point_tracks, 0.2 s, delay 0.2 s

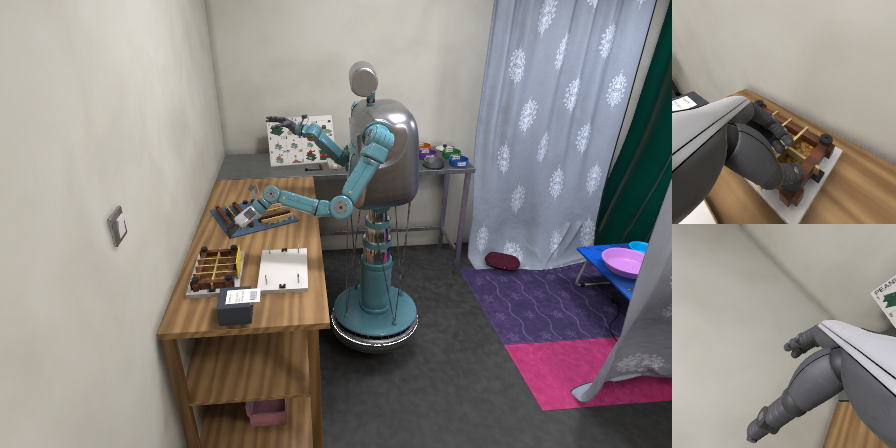R -328 -507 2290, -95 10 -31, -31 -54 78, 96, tips 15 -12 123, 21 106 124, 4 106 125. L -419 27 1845, -58 56 59, 41 -43 80, 25, tips 15 -27 124, 21 -66 125, 4 -67 125. Base. Camera 1020, -1 -88 -47
0: (293.1, 121.4, 2.327)
1: (272.1, 126.4, 2.244)
2: (267.6, 118.0, 2.335)
3: (0.015, -0.012, 0.123)
4: (0.021, 0.106, 0.124)
5: (0.004, 0.106, 0.125)
10: (245.2, 212.7, 1.774)
11: (234.9, 227.4, 1.863)
12: (228.3, 232.3, 1.827)
13: (0.015, -0.027, 0.124)
14: (0.021, -0.066, 0.125)
15: (0.004, -0.067, 0.125)
base: (0.000, 0.000, 0.000)

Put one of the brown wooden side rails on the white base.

0: (293.1, 121.4, 2.325)
1: (272.1, 126.4, 2.243)
2: (267.6, 118.0, 2.334)
10: (245.3, 212.9, 1.773)
11: (234.9, 227.4, 1.863)
12: (228.3, 232.4, 1.826)
14: (0.021, -0.067, 0.125)
base: (-0.001, 0.057, -0.245)
